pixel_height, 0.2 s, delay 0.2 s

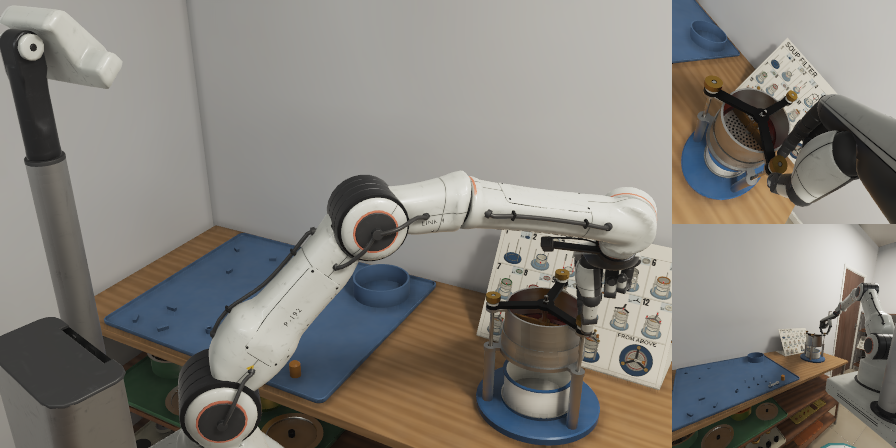R 428 763 1184, -1 100 0, 19 0 98, 14, tips 20 40 177, 22 87 178, 9 63 99, -14 59 88, -31 58 79. Base. Camera 1036, -2 42 91, 100 4 0

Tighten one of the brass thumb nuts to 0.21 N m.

R585316273500500500493t482506500i519494500m500500500r500500499l500500500 B500500500
